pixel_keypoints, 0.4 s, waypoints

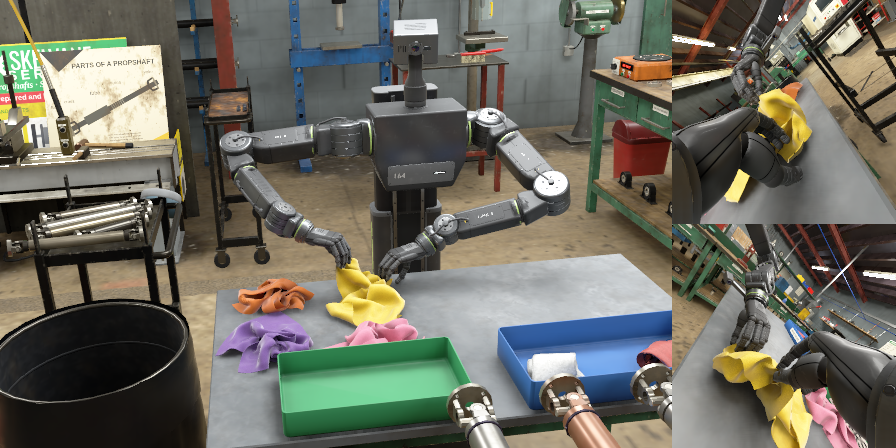R 17 100 1967, 44 87 22, 85 -32 -42, 0, tips 15 41 104, 17 53 106, 3 40 106, -11 41 102, -23 42 92. L 147 146 2030, -35 91 23, 89 24 39, 34, tips 13 -16 104, 17 -62 106, 3 -63 105, -10 -63 102, -23 -65 92. Base. Camera 1735, -4 -93 -37

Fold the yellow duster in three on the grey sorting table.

R485496500t499514494i500492498m501494497r500500500l500500500 L568520500559582499545577501t500495500i500507500m500506500r500506500l500505500 B500500500
